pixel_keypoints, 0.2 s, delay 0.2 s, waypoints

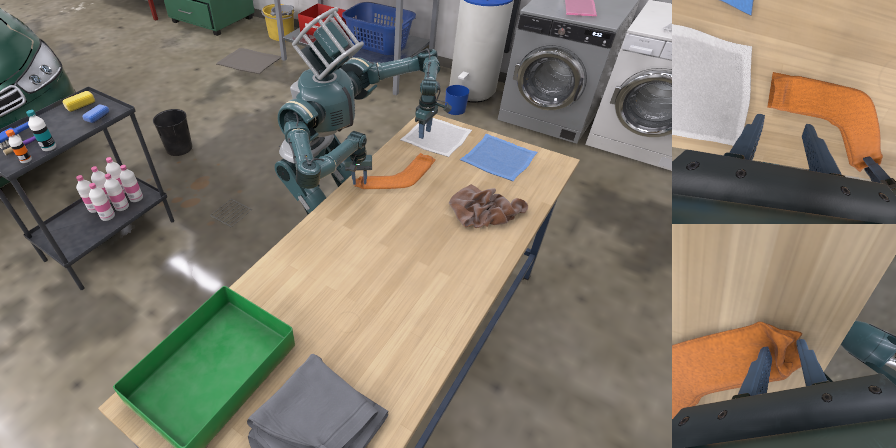R 101 -183 2105, 8 72 69, -99 2 10, 34. L 378 -390 2108, 4 72 69, -60 57 -56, 50. Base. Camera 1350, -4 -72 -69

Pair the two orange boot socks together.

R522401501528435501518435500 L590325500583368500591356500 B500500500
